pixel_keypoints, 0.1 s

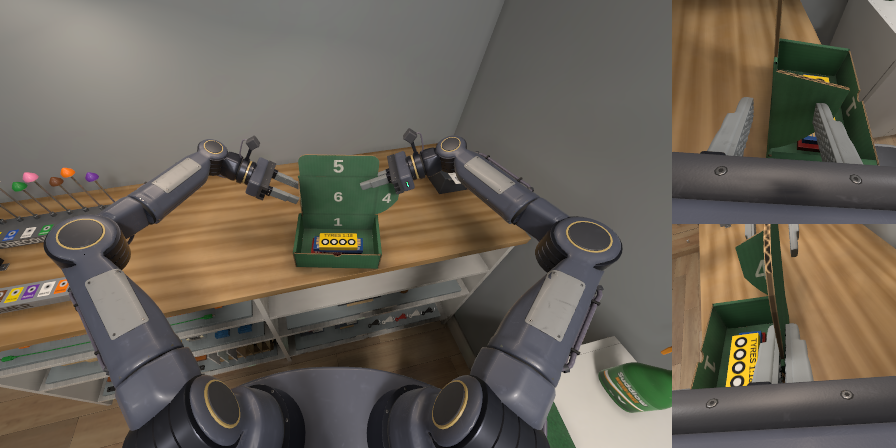R 79 -109 720, -91 27 32, 3 -73 69, 3. L -111 -88 733, 89 34 31, -3 72 -69, 52. Base. Head 0 50. Camera 673, 0 -64 -77

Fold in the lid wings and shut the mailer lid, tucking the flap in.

R572418501528442506528437498 L424428506465463504468441495 B500500500
